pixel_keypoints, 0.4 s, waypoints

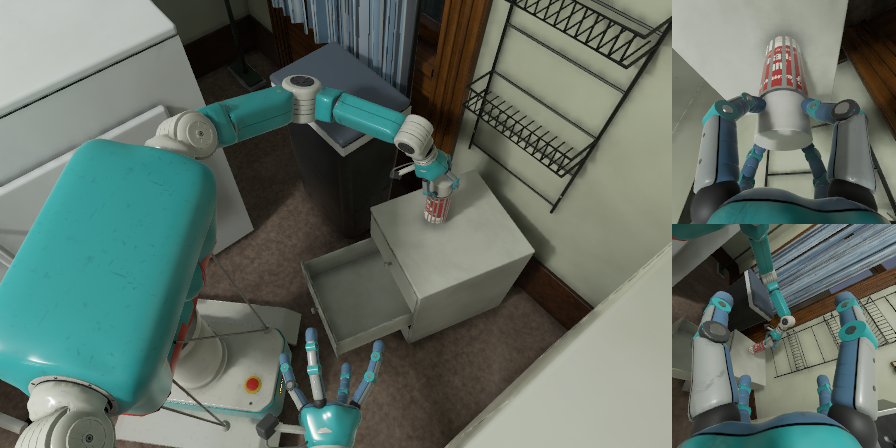R -8 190 668, 0 -81 59, 94 -20 -28, 126, tips 0 -73 123, 72 0 123, 0 72 123, -72 0 123. L 272 -109 1186, 47 41 78, -72 -33 61, 54, tips 0 33 122, 34 0 122, 0 -34 122, -33 0 122. Camera 1369, -5 -53 -85

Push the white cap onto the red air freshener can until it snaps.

R493828500 L589402506593434502613444509t500470486i459500477m500541478r541500478
